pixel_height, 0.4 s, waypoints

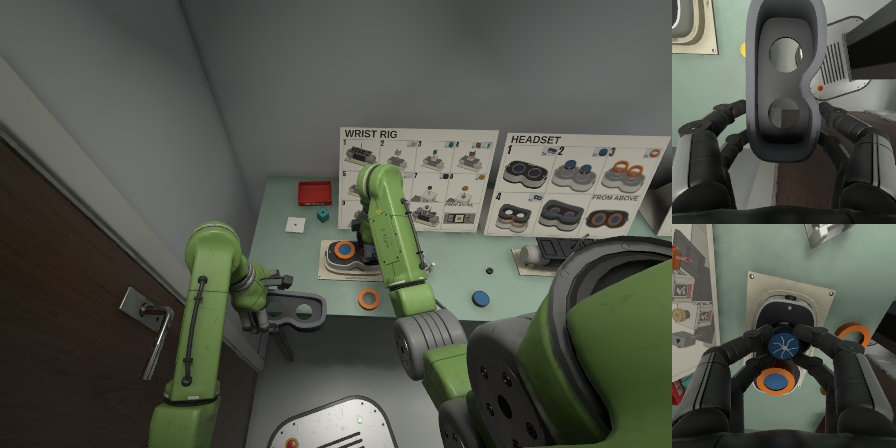R 89 711 428, 0 100 0, 18 0 -98, 20, tips 19 -18 145, 18 18 145, -18 18 145, -18 -18 145. L -147 664 247, 17 98 0, -4 0 -100, 75, tips 19 44 146, 18 -46 146, -18 -42 146, -18 41 146. Base. Head -17 54. Camera 783, 0 81 58, 100 0 0

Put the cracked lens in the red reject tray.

R361243099500510500485t499508497i500489496m500487495r500514495 L269307119500500500485t499468492i502551484m502549482r502450483 B500500500
